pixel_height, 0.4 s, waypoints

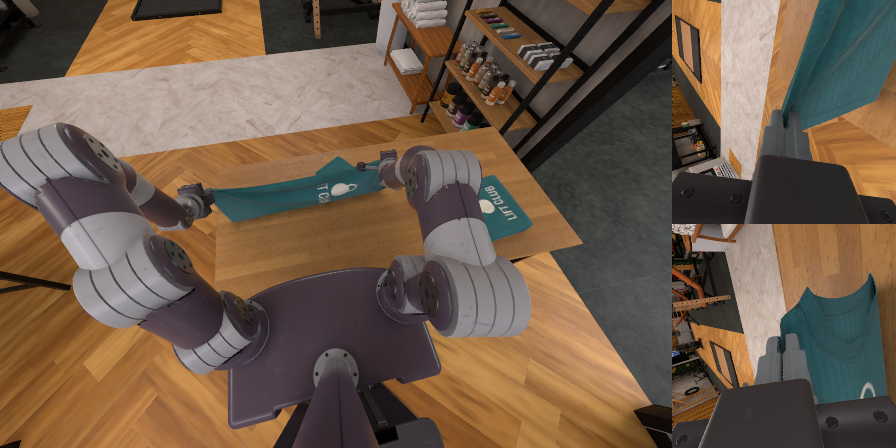R 180 612 566, 11 59 80, 14 79 -60, 6. L -427 615 430, -17 63 76, 14 78 -61, 4. Base. Camera 866, 0 89 45, 100 0 0

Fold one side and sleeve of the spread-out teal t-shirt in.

R385161249499500500501 L207193247499500500497 B500500500
